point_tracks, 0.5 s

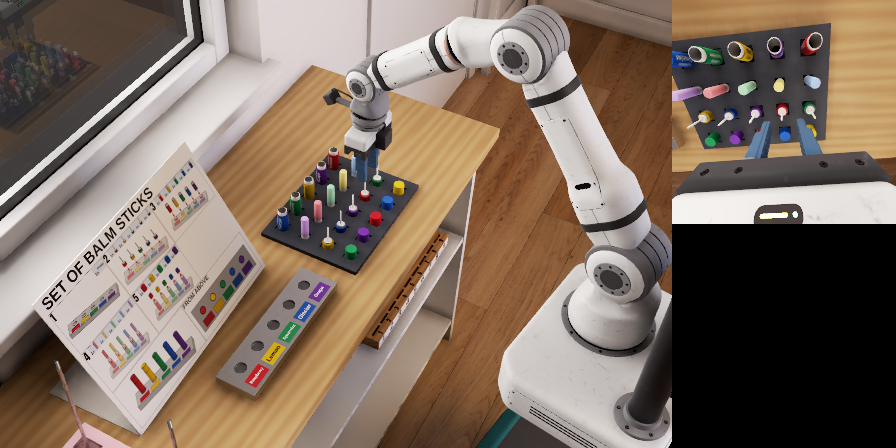R 63 -112 1860, 0 70 71, 49 -62 61, 36. Camera 2148, 0 -70 -72
0: (367.6, 121.5, 1.774)
1: (359.6, 176.0, 1.843)
2: (372.8, 159.7, 1.877)

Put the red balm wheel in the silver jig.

0: (365.5, 135.4, 1.798)
1: (357.6, 188.6, 1.866)
2: (370.7, 172.4, 1.900)
